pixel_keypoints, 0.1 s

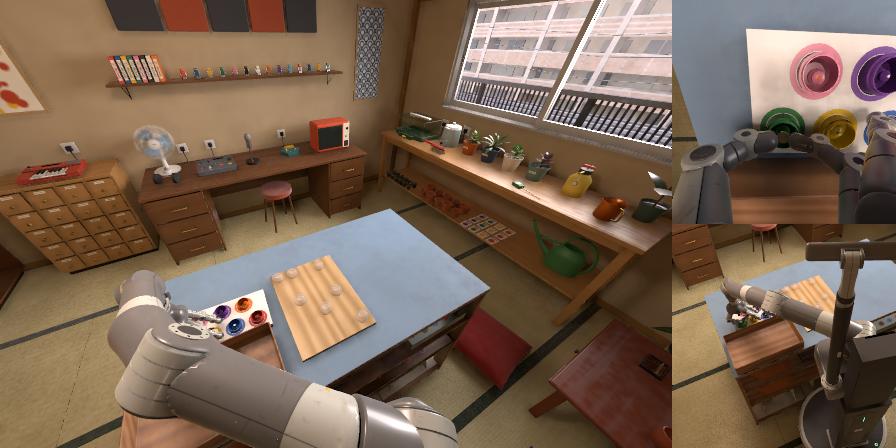R -509 394 805, 2 79 61, 91 -27 32, 12, tips 0 -20 158, 30 111 168, 0 16 160, -30 111 167. Base. Camera 853, 0 -79 -61

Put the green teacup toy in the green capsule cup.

R332645500345675503353671499t500502499i500500499m500498500r500500500
